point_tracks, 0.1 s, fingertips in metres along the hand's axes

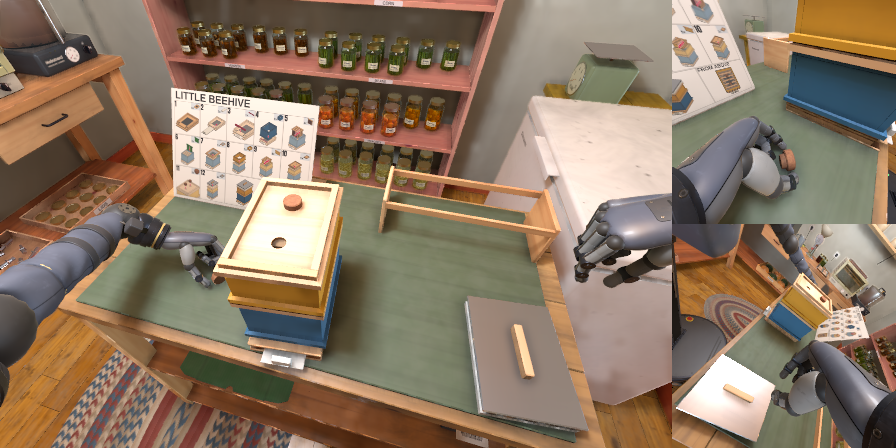R 353 71 413, 0 69 72, -98 -14 14, 9, tips 15 30 125, 15 65 125, 6 43 74, -10 40 66, -21 39 60. L -272 117 706, 42 88 20, -77 47 -44, 24, tips 14 -20 124, 15 -74 126, 7 -43 74, -10 -40 66, -21 -39 59. Base. Camera 1418, 0 -69 -72
0: (667.3, 211.7, 0.327)
1: (610.0, 277.8, 0.411)
2: (586.0, 274.2, 0.415)
3 thumb: (0.015, 0.030, 0.125)
4 index: (0.015, 0.065, 0.125)
5 middle: (0.006, 0.043, 0.074)
6 ring: (-0.010, 0.040, 0.066)
7 little: (-0.021, 0.039, 0.060)
10: (189.3, 227.9, 0.681)
11: (207.2, 279.2, 0.696)
12: (225.2, 268.9, 0.715)
13 thumb: (0.014, -0.020, 0.124)
14 index: (0.015, -0.074, 0.126)
15 middle: (0.007, -0.043, 0.074)
16 ring: (-0.010, -0.040, 0.066)
17 little: (-0.021, -0.039, 0.059)
base: (0.000, 0.000, 0.000)

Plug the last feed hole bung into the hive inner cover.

0: (667.7, 211.8, 0.326)
1: (610.0, 277.9, 0.411)
2: (586.3, 274.4, 0.415)
4 index: (0.015, 0.064, 0.125)
5 middle: (0.006, 0.043, 0.073)
10: (190.7, 227.8, 0.671)
11: (207.1, 279.1, 0.696)
12: (225.3, 269.0, 0.716)
13 thumb: (0.015, -0.019, 0.124)
14 index: (0.015, -0.073, 0.126)
15 middle: (0.006, -0.043, 0.073)
